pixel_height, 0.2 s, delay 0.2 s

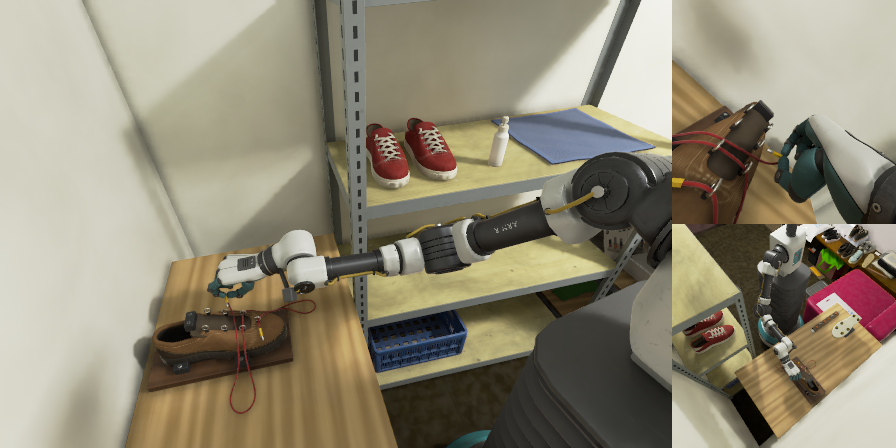R -304 622 531, -54 84 6, -82 -52 -24, 0, tips 17 38 106, 19 52 108, 7 44 64, -10 41 58, -22 41 52. Base. Camera 734, -4 62 78, 100 6 0

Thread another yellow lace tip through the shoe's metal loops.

R221298111500500500500t501504498i501497497m500500500r500500500l500500500 B500500500
